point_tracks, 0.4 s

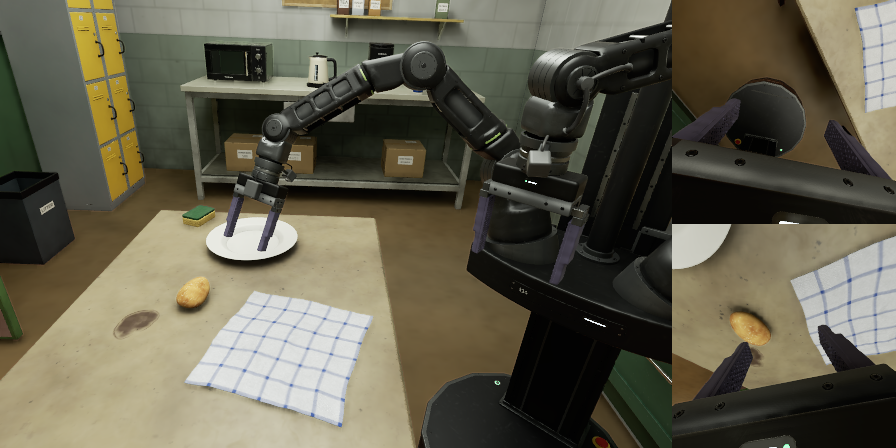R -211 35 957, -32 94 10, 88 33 -34, 86. L 276 52 628, -4 90 44, -72 -33 61, 110. Camera 618, 4 -89 -44
0: (260.2, 189.0, 0.946)
1: (226.7, 230.1, 0.975)
2: (263.3, 245.8, 0.939)
10: (535.0, 183.7, 0.575)
11: (475.7, 241.9, 0.667)
12: (560.0, 274.3, 0.588)

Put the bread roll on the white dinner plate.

0: (233.9, 206.4, 0.986)
1: (197.0, 244.3, 0.998)
2: (233.2, 261.0, 0.970)
10: (535.2, 183.7, 0.575)
11: (475.8, 241.9, 0.667)
12: (560.1, 274.3, 0.589)
